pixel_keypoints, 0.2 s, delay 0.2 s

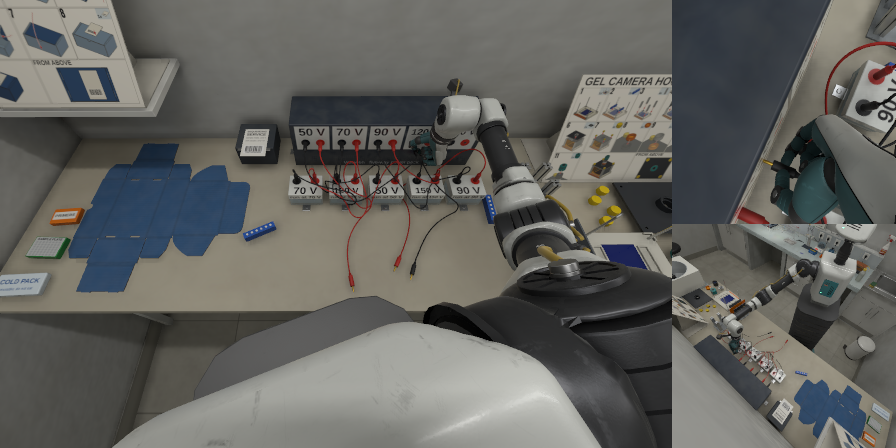R 229 -216 834, -61 4 79, 77 29 57, 0, tips 18 36 106, 18 55 109, 7 46 62, -10 44 56, -22 42 51. Base. Head -20 60. Camera 713, 0 -49 -87

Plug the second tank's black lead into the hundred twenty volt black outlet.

R612364505573379505579386509t502522485i505479484m500499501r500500500l500500500 B500500500
